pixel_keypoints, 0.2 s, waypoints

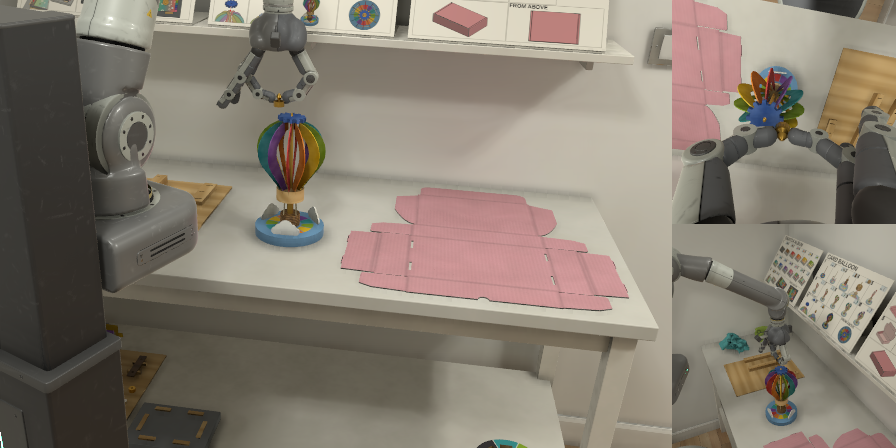R -118 -252 1458, -4 91 41, -100 -5 2, 13, tips 0 -21 158, 30 107 171, 0 15 160, -30 94 176. Base. Camera 666, 5 -91 -41

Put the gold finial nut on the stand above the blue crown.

R450229499454318499444318499t500504498i500501500m500494497r500500500 B500500500
